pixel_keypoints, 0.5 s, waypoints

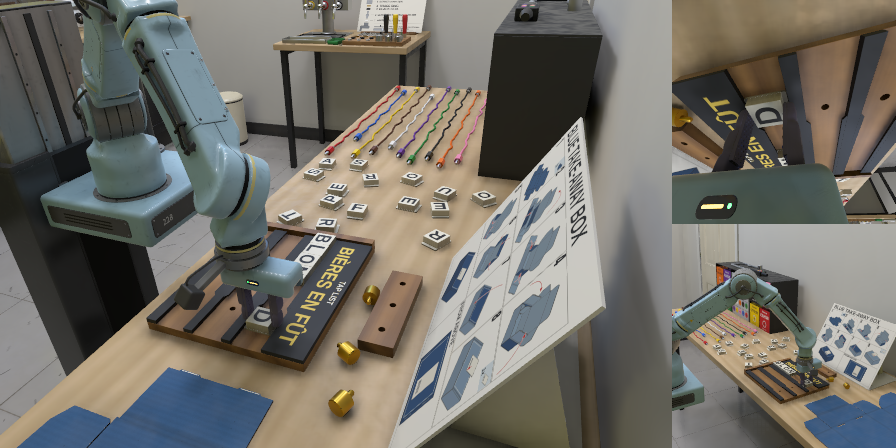R -119 122 678, 4 87 49, -92 -15 35, 35. Base. Camera 473, -4 -87 -49

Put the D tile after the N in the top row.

R433479599448584601436579583 B500500500
